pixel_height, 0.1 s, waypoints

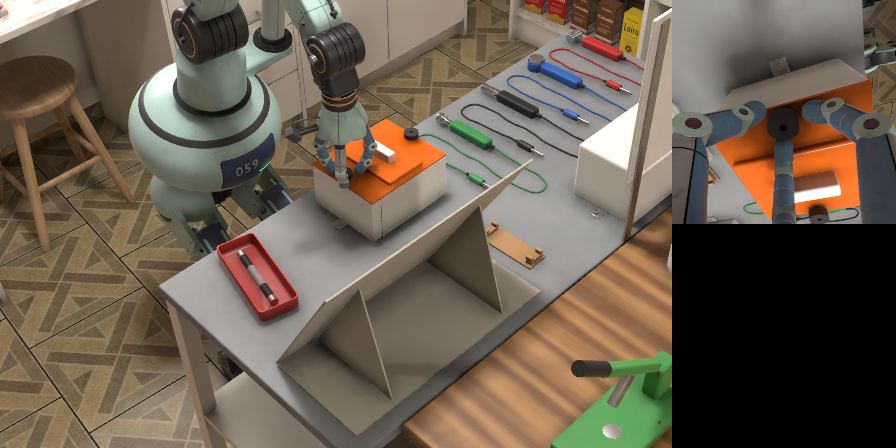R -56 1104 1345, 0 100 -1, 10 1 100, 36, tips 0 -26 146, 23 13 146, -22 13 147. Base. Camera 1218, -4 67 74, 100 7 0

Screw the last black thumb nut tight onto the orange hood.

R344170114500469501493t500503500i497498500m504497500 B500500500
